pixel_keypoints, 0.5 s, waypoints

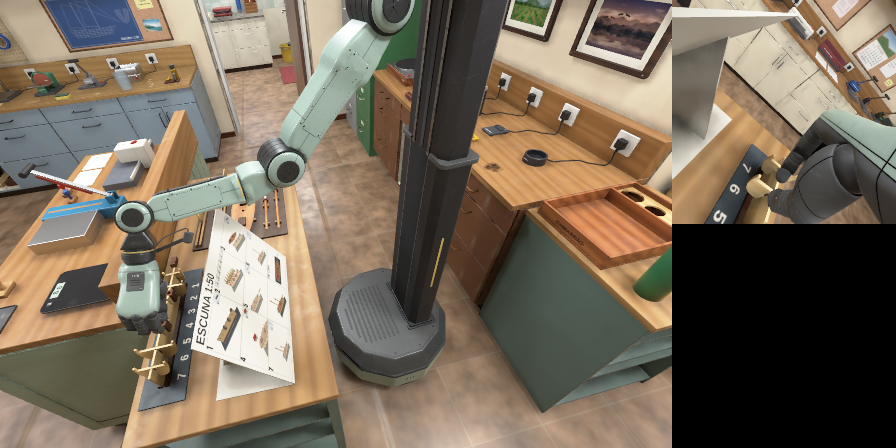R -423 236 730, -11 74 66, 16 67 -72, 2, tips 20 41 148, 21 72 150, 8 53 89, -13 49 80. Base. Camera 796, -7 -73 -68

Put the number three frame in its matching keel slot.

R334509690349546678343558676t500500500i500500500m500500500r500500500
